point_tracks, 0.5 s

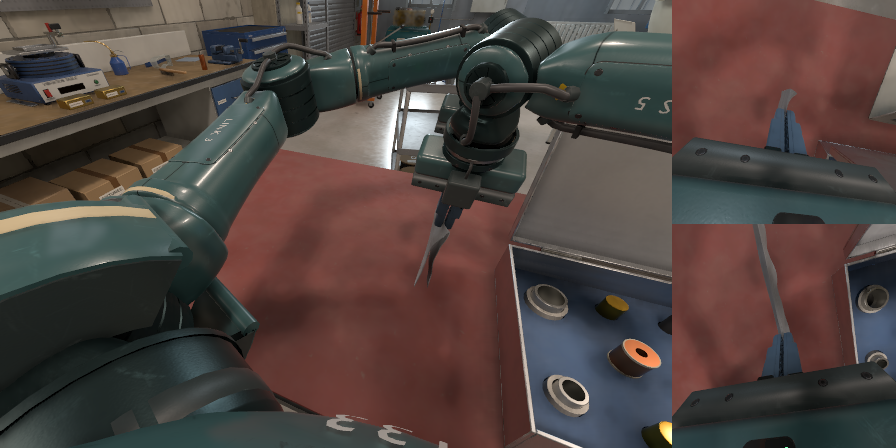R 160 -8 400, 8 58 81, 92 27 -28, 2. L 231 -115 527, 4 58 81, 92 30 -27, 2. Base. Head 43 40. Camera 418, 0 -77 -64
0: (471.0, 152.1, 0.303)
1: (436.4, 215.2, 0.403)
2: (452.1, 219.3, 0.397)
10: (478.8, 105.0, 0.429)
11: (461.1, 164.5, 0.524)
12: (449.1, 161.8, 0.530)
base: (0.000, 0.000, 0.000)
head: (0.751, 0.699)

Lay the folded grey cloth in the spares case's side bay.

0: (479.8, 150.7, 0.239)
1: (436.5, 230.7, 0.335)
2: (456.2, 236.1, 0.328)
10: (489.0, 97.3, 0.362)
11: (468.7, 168.6, 0.454)
12: (454.2, 165.4, 0.461)
head: (0.750, 0.699)
